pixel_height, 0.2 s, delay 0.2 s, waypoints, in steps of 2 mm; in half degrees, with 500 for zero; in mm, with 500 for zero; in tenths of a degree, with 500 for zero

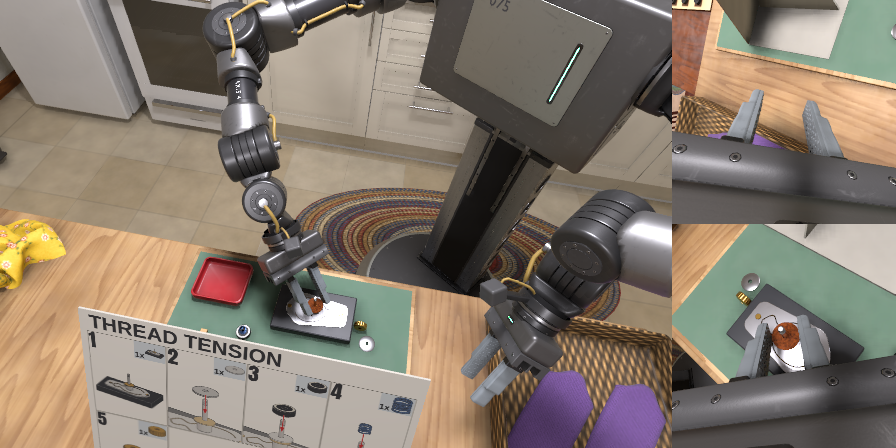R 3 673 336, 43 71 -56, -79 0 -61, 29. L 234 583 174, -46 76 -45, 7 54 84, 44. Base. Camera 1540, 5 79 61, 100 -6 0

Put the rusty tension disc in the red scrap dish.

R314298441499500501496 L476381478 B500500500
